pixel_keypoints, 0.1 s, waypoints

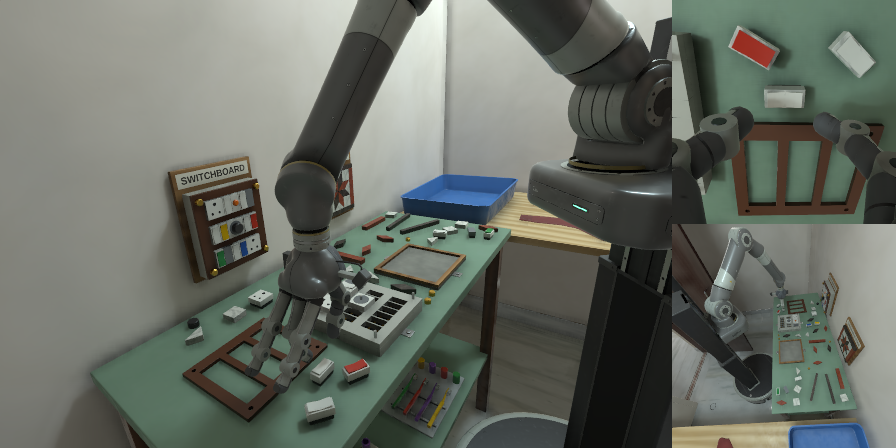R -28 201 606, 5 95 30, -60 27 -76, 51, tips 0 -38 175, 30 122 159, 0 36 178, -30 123 159. Base. Camera 1291, -8 -94 -33

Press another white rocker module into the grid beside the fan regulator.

R479597515495673511472703518t500500500i500502498m500500500r500502498
